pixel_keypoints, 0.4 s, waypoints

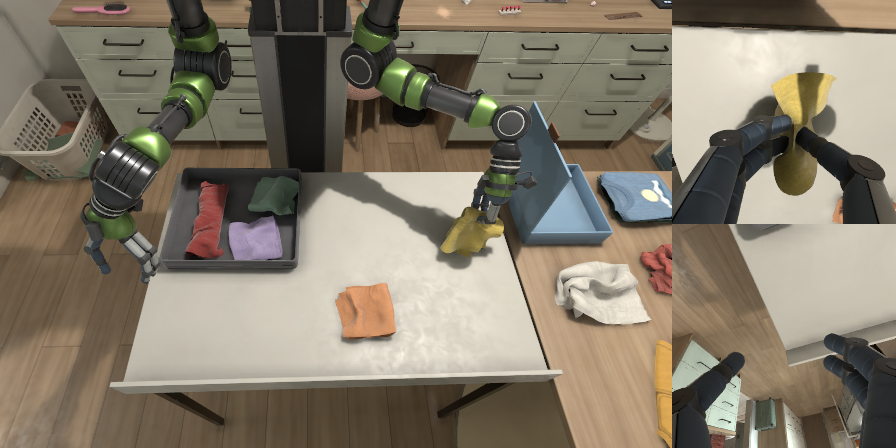R -422 93 770, -1 85 52, 99 10 -14, 77, tips 0 -48 145, 12 46 146, -12 46 146. L 354 -28 939, -3 54 84, -3 84 -55, 1, tips 0 18 144, 12 -1 144, -12 0 145. Base. Camera 868, 3 -55 -83

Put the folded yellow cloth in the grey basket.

R274491500269563501314572500t500500500i500500500m500500500 L659419454640473460639467457t500489496i500506497m500507496 B500500500
